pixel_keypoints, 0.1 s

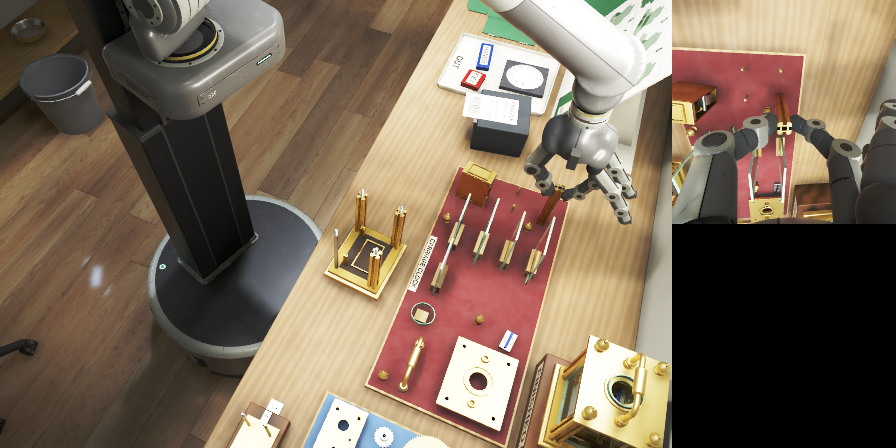R 409 -64 964, 9 59 80, 90 29 -31, 10, tips 0 -18 175, 30 115 165, 0 15 178, -30 115 165. Base. Camera 885, -1 -56 -83

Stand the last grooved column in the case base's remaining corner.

R741371491717439490728444494t500522490i500493505m500466481r500492505 B500500500
